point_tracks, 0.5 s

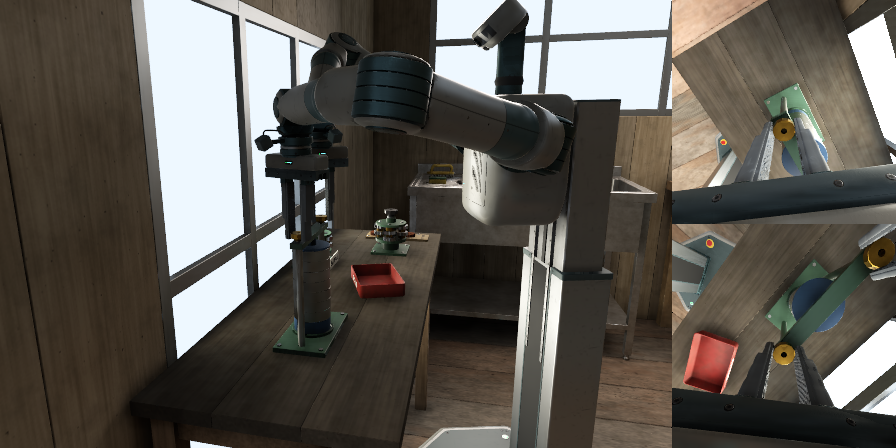R -37 -19 1197, 1 97 23, -95 9 -31, 31. L -79 21 1038, 1 97 23, -84 -12 53, 30. Base. Camera 1323, -1 -97 -23
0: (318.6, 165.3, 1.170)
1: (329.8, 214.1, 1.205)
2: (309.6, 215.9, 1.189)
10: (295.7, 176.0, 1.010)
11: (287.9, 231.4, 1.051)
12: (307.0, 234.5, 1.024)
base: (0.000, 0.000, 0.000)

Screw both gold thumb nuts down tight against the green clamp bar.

0: (318.3, 165.2, 1.169)
1: (323.4, 212.3, 1.225)
2: (315.6, 217.6, 1.168)
10: (295.6, 175.7, 1.009)
11: (283.2, 234.3, 1.026)
12: (311.1, 231.3, 1.047)
